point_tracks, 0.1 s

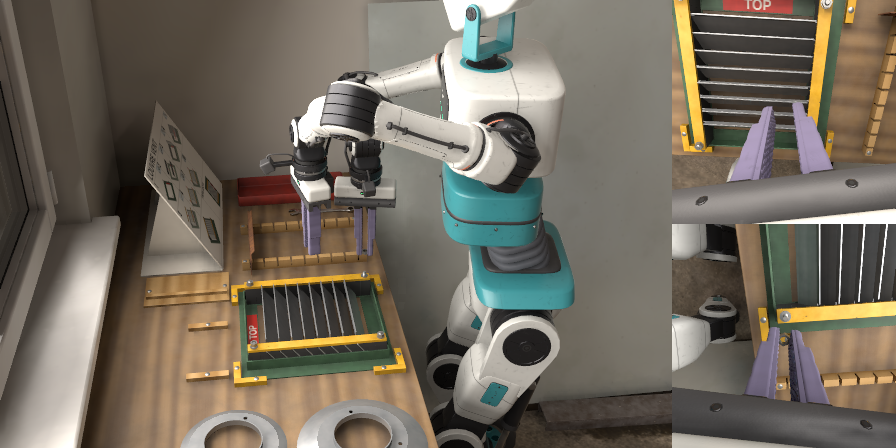R 64 53 1873, 1 86 52, -100 -4 9, 12. L -50 43 1770, 1 86 52, -31 -49 81, 22. Base. Camera 1135, -1 -85 -52
0: (364.5, 199.8, 1.811)
1: (371.3, 247.5, 1.871)
2: (356.7, 246.9, 1.874)
10: (309.6, 193.4, 1.708)
11: (308.2, 238.7, 1.787)
12: (314.1, 248.9, 1.753)
base: (0.000, 0.000, 0.000)

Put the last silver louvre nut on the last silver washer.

0: (364.5, 205.8, 1.819)
1: (368.5, 253.1, 1.880)
2: (359.3, 252.7, 1.881)
